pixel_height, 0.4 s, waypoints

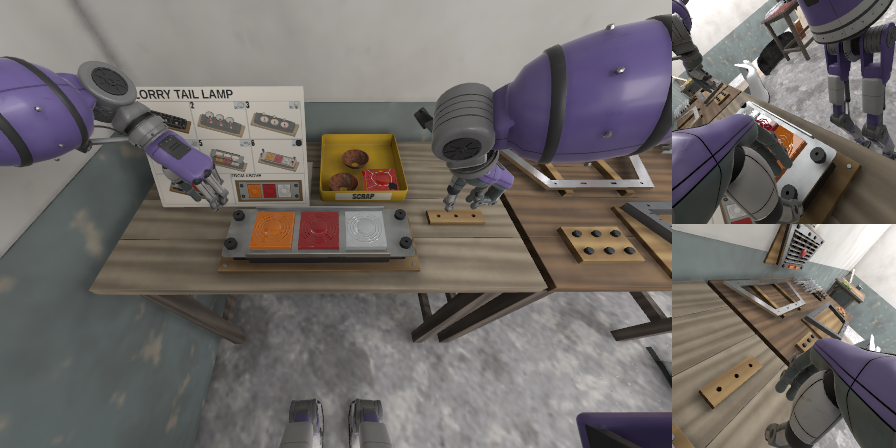R 251 362 311, 0 100 0, 96 0 28, 36, tips 15 21 124, 24 72 125, 6 72 126, -10 41 66. L -276 384 338, 0 100 0, -93 0 37, 36, tips 15 -21 124, 24 -73 125, 6 -72 125, -10 -40 66. Base. Head 0 54. Camera 515, 0 81 58, 100 0 0

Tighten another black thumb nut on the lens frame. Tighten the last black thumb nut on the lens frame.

R461202153500500500501t500500500i500501501m500501500r500500499 L175203149500438499501t500500500i500499500m500500500r500500500 B500500500 E500499
